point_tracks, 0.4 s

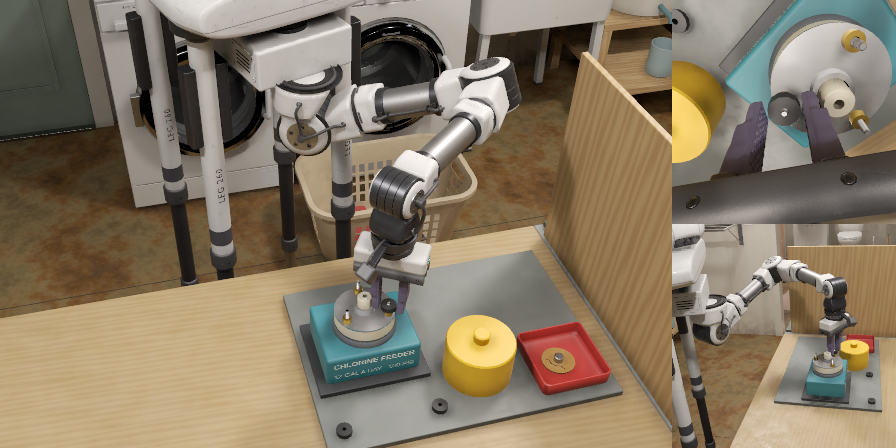R 86 126 1340, -1 76 65, -96 -20 22, 30. Base. Camera 1110, 0 -76 -65
0: (392.1, 245.5, 1.263)
1: (403.2, 304.5, 1.335)
2: (373.3, 297.7, 1.346)
base: (0.000, 0.000, 0.000)

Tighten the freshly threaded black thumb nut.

0: (392.2, 245.4, 1.263)
1: (397.3, 302.9, 1.337)
2: (379.3, 299.1, 1.343)
